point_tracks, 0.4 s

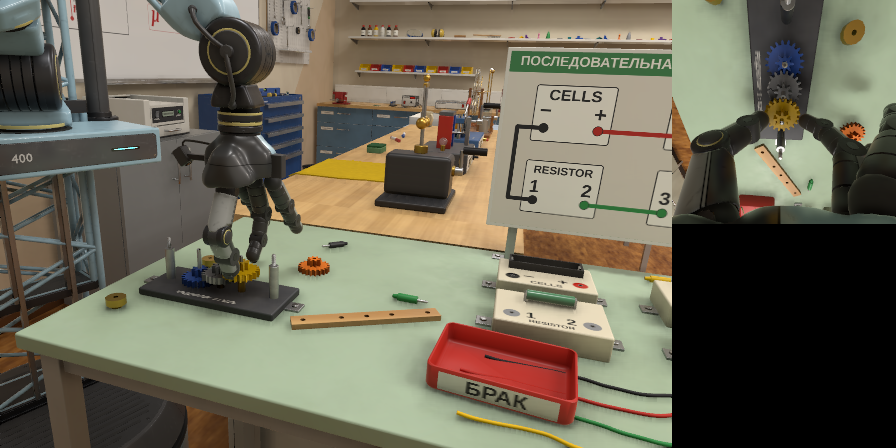R -136 44 724, -4 95 30, 33 -27 90, 40, tips 0 -33 176, 30 125 157, 0 31 178, -30 124 157. Camera 1148, 3 -96 -29
0: (240.1, 172.2, 0.689)
1: (230.7, 260.5, 0.697)
2: (251.5, 247.2, 0.751)
3: (0.000, -0.033, 0.176)
4: (0.030, 0.125, 0.157)
5: (0.000, 0.031, 0.178)
6: (-0.030, 0.124, 0.157)

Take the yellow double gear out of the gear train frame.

0: (240.0, 172.0, 0.688)
1: (235.3, 257.3, 0.709)
2: (247.2, 249.7, 0.739)
3: (0.000, -0.024, 0.176)
5: (0.000, 0.023, 0.178)
6: (-0.030, 0.125, 0.157)
